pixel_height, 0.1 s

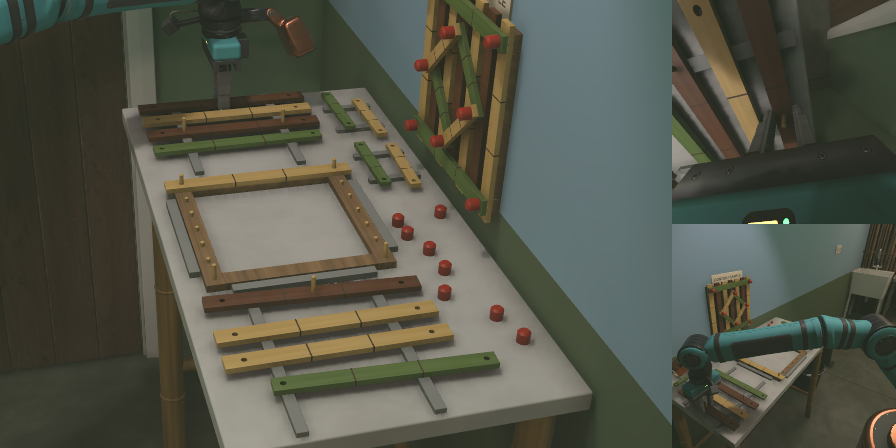R -166 831 1782, 0 100 0, -28 0 96, 25. Camera 853, 2 52 85, 100 -4 0

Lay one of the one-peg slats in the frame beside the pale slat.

R221094027500500500475
